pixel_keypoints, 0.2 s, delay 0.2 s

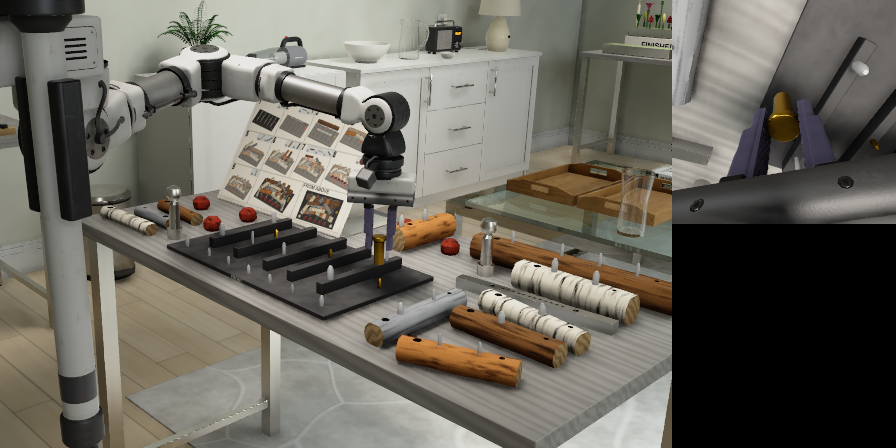R 75 31 1430, -3 95 30, -99 -7 14, 24. Base. Camera 565, 2 -95 -30

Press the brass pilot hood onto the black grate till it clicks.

R546427504549527505537526503
